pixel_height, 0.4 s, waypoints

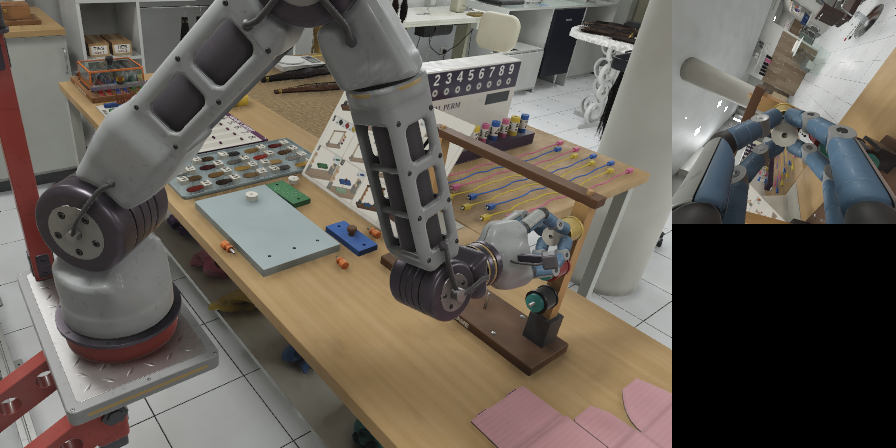R 350 396 680, 81 3 59, 26 88 -40, 1, tips 19 -9 146, 18 8 146, -18 9 146, -18 -7 146. Base. Camera 648, 4 51 86, 100 -8 0

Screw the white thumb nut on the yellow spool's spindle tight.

R550235252496500497525t500485501i500515501m500514501r500483501 B500500500
